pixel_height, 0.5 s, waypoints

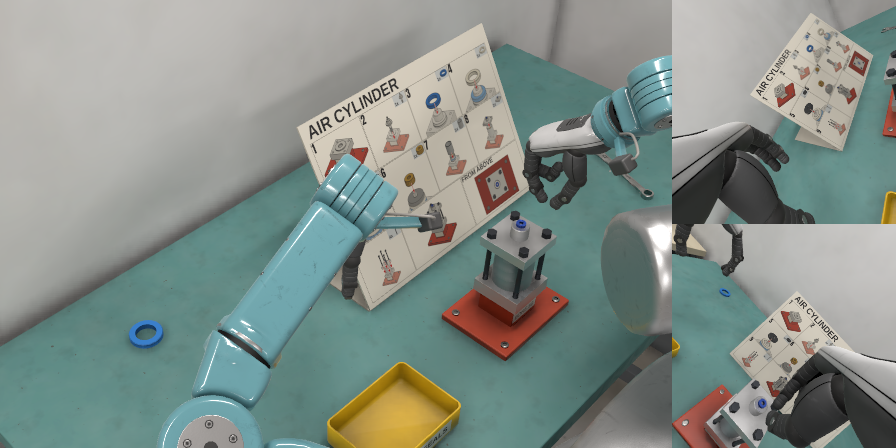R 282 765 930, 0 100 0, -79 0 61, 0, tips 16 34 122, 17 53 122, 6 44 73. L 6 774 807, 0 100 0, 27 0 -96, 63, tips 15 -8 125, 21 -86 126, 4 -86 126. Base. Camera 1005, 0 66 75, 100 0 0

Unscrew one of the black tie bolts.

R547203221499597500510t499495502i498512503m500500501 L338265231500500500501t500500500i500500500m500501499 B500500500
